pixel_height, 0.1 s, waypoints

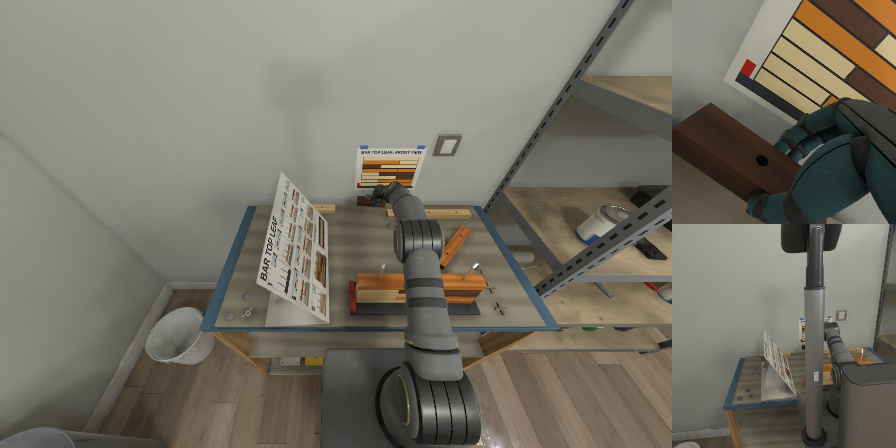R 163 624 719, -20 96 21, 13 -19 97, 35, tips 13 14 104, 18 62 105, 4 62 105. Base. Head 0 47. Camera 713, 0 73 68, 100 0 0

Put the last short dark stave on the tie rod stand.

R374199089500499500485t502523494i499486497m500493498 B500500500 E499500
